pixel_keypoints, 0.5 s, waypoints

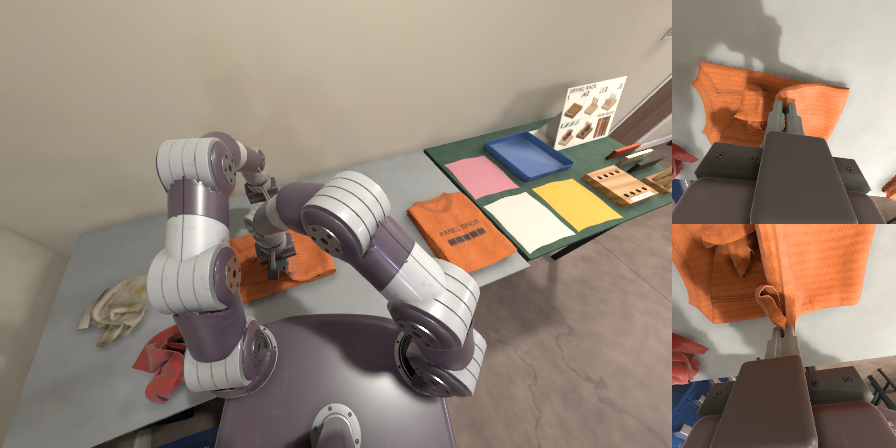R -159 122 674, 0 58 81, 94 -29 20, 4. L -237 -58 797, -3 51 86, 94 -28 19, 7. Base. Head 0 54. Camera 1568, 0 -58 -81

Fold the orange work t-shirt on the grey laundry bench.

R438530498444561500449558497 L423440502435473499430475502 B500499500
